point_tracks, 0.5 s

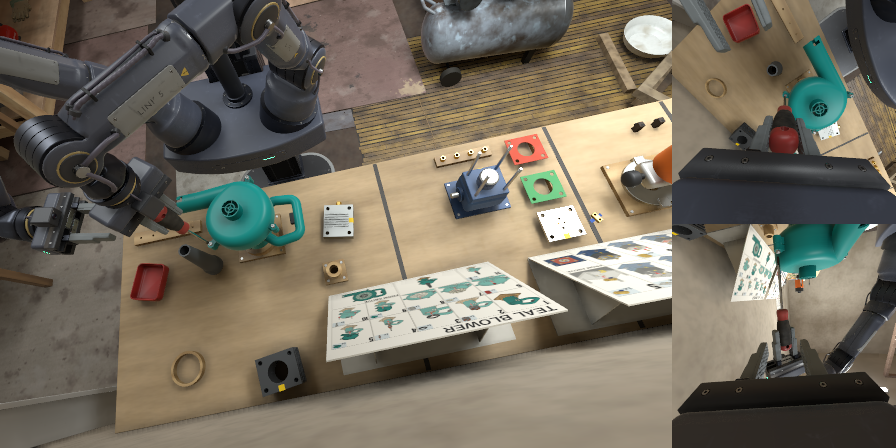R -429 -2 639, 100 -2 -3, 0 -94 35, 45. L -307 -9 614, 11 35 93, 47 -84 26, 32. Base. Camera 888, -10 -34 -93
0: (47.6, 223.1, 0.643)
1: (105.0, 238.3, 0.628)
2: (112.9, 206.2, 0.651)
10: (120.2, 188.8, 0.502)
11: (174.9, 206.1, 0.620)
12: (157.8, 229.8, 0.607)
base: (0.000, 0.000, 0.000)

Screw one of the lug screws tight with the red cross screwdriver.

0: (47.6, 223.1, 0.643)
1: (105.0, 238.4, 0.628)
2: (112.9, 206.2, 0.651)
10: (122.8, 188.6, 0.501)
11: (162.5, 208.6, 0.621)
12: (173.8, 227.3, 0.605)
